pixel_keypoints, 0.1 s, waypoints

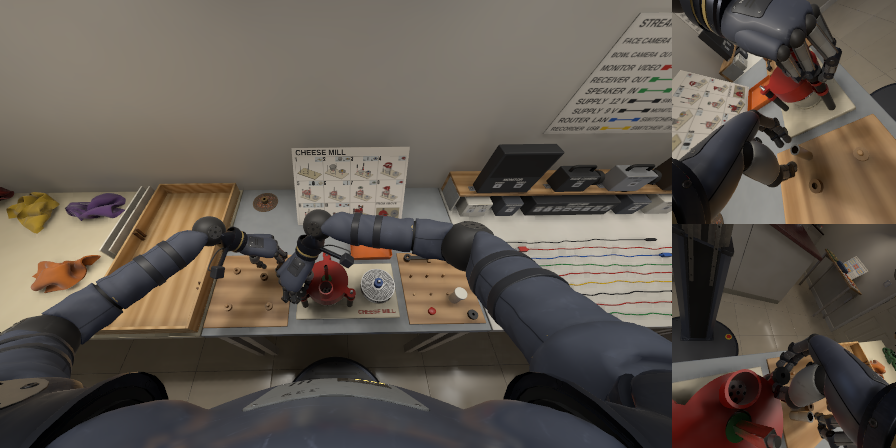R -96 188 648, 0 58 82, -64 63 -45, 23, tips 15 29 124, 24 67 125, 6 67 125, -10 40 65, -21 39 59. L -202 127 723, 0 58 81, -98 15 -11, 29, tips 15 -24 124, 24 -69 125, 7 -69 125, -10 -40 66, -21 -39 60. Base. Head 0 54. Camera 1624, 0 -58 -81

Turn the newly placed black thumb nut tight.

R458573500469598486459599514t502514496i499492497m500491497r500500496l501500497 L425530500425561500444557501t500500500i500500500m500500500r500500501l501500500 B500500501 E499500
